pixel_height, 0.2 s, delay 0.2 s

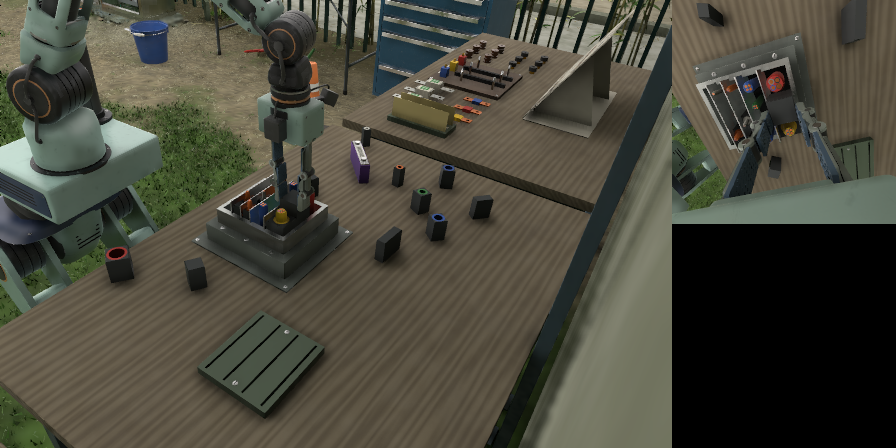R -55 527 786, 1 100 0, 83 -1 -56, 38. Base. Camera 660, 3 60 80, 100 -5 0

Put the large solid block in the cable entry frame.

R291195128500500500515 B500500500
